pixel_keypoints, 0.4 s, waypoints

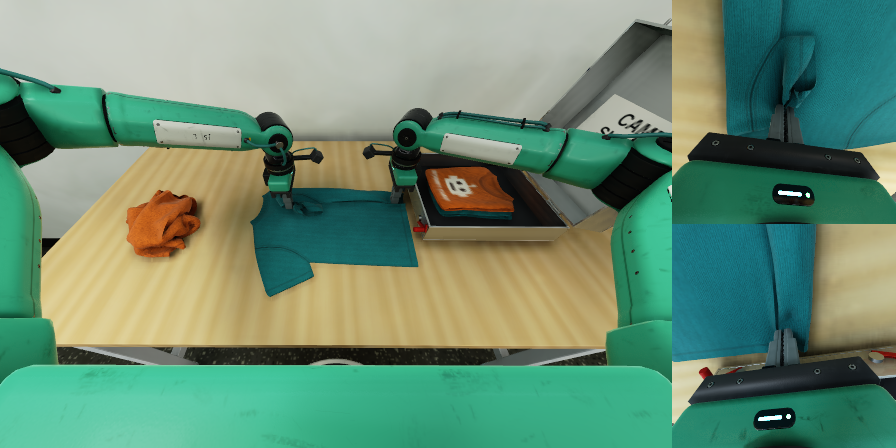R 172 -75 656, 1 64 77, 0 -77 64, 2. L -133 -59 639, 1 64 77, 0 77 -64, 3. Base. Head 0 50. Camera 483, 0 -64 -77

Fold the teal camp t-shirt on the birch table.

R567411491558466497558461488 L444416501452470505453466496 B500500500
